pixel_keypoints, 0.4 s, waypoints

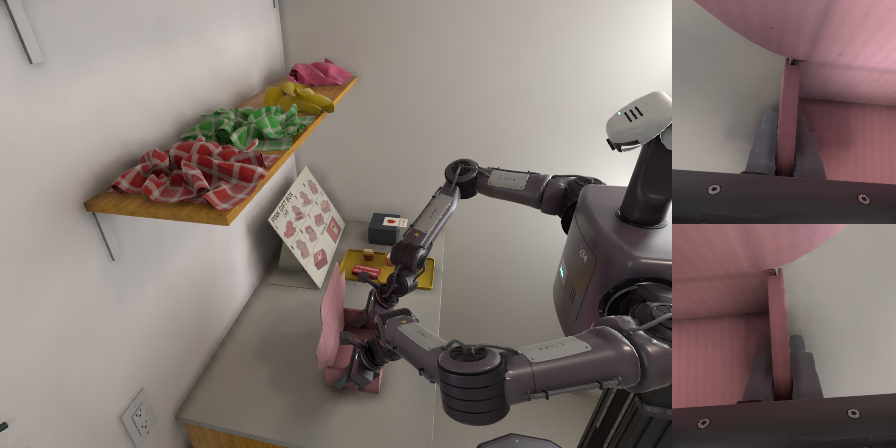R 66 290 1210, -54 64 55, 22 -52 82, 9. L 11 399 1038, -55 63 54, 22 -52 83, 9. Base. Camera 911, -5 -85 -53

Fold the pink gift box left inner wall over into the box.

R545606495520652482524629508 L531693495507715502503738488
